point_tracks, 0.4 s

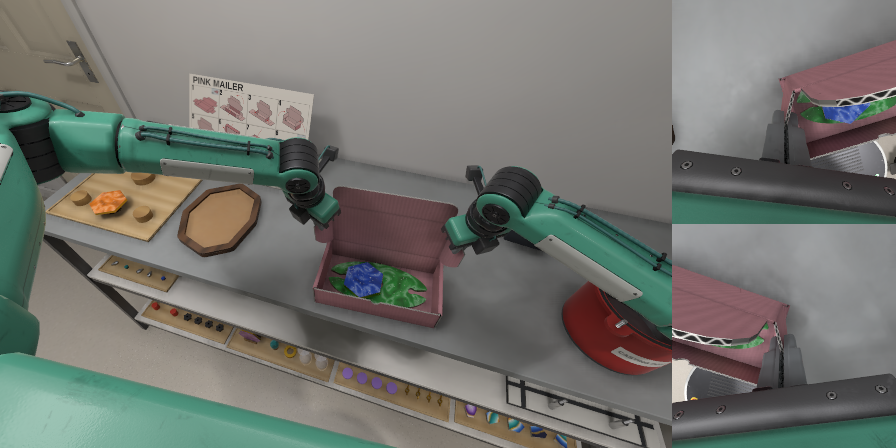R 257 48 677, -2 43 90, 96 -23 14, 2. L -35 -2 719, 14 45 88, 75 53 -39, 2. Base. Head 12 49. Camera 1522, 0 -65 -76
0: (481.8, 221.1, 0.569)
1: (452.2, 247.2, 0.676)
2: (461.8, 244.7, 0.679)
10: (307.9, 193.5, 0.613)
11: (322.9, 224.8, 0.714)
12: (315.8, 219.6, 0.723)
base: (0.000, 0.000, 0.000)
head: (0.211, 0.855)

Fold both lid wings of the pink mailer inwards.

0: (469.7, 228.2, 0.565)
1: (445.5, 248.6, 0.677)
2: (455.3, 249.5, 0.675)
10: (316.2, 203.2, 0.603)
11: (328.4, 228.2, 0.711)
12: (319.8, 225.8, 0.715)
